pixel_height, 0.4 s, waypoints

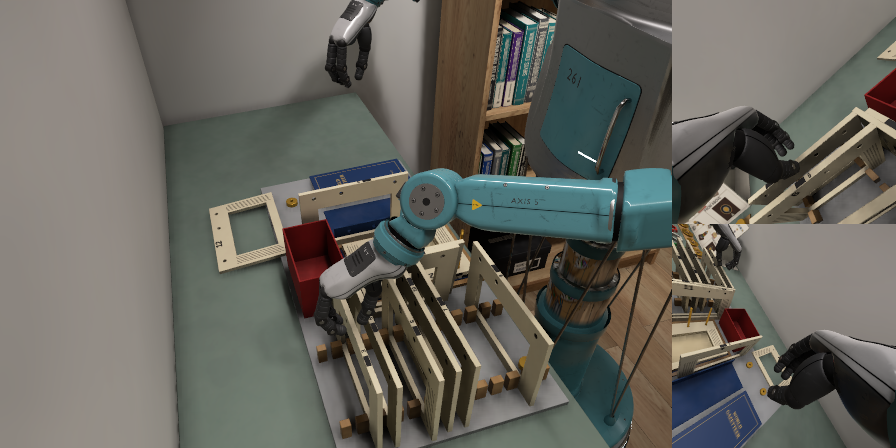R 7 436 979, 0 100 0, -76 0 -65, 20, tips 15 29 124, 24 65 125, 7 64 125. L -10 569 481, 0 100 0, 96 0 27, 17, tips 15 -31 125, 23 -63 125, 6 -63 126. Base. Camera 748, -3 64 77, 100 5 0

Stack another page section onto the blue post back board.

R350076312500500500525t500488500i500511500m500513500 L350324166500500500501t500501500i500501500m500500500
